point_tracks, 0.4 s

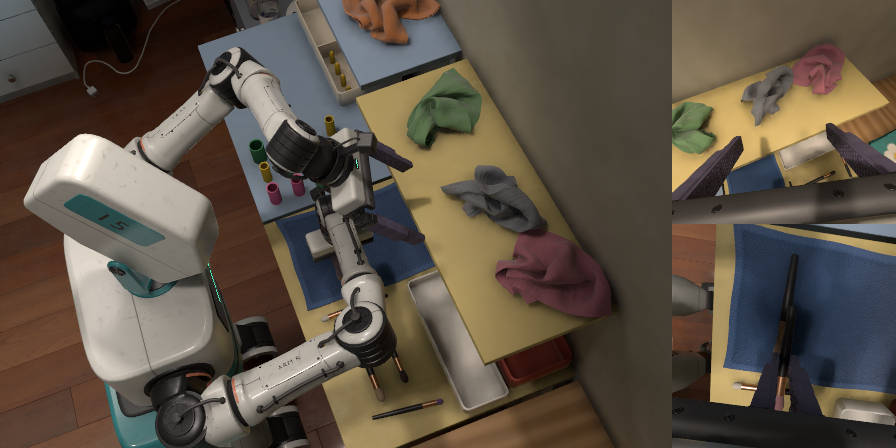R 19 95 1604, 8 47 88, 94 -34 9, 15. L 120 -38 1202, 70 28 66, 9 88 -47, 128. Base. Camera 1515, -9 -47 -88
0: (339.4, 241.6, 1.498)
1: (336.1, 269.0, 1.602)
2: (351.1, 263.5, 1.605)
10: (358.3, 176.5, 1.123)
11: (414.2, 239.7, 1.167)
12: (401.8, 162.1, 1.237)
base: (0.000, 0.000, 0.000)

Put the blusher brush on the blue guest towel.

0: (338.8, 214.0, 1.547)
1: (336.2, 241.4, 1.651)
2: (349.6, 236.6, 1.654)
10: (358.3, 176.5, 1.124)
11: (414.3, 239.7, 1.168)
12: (401.9, 162.1, 1.237)
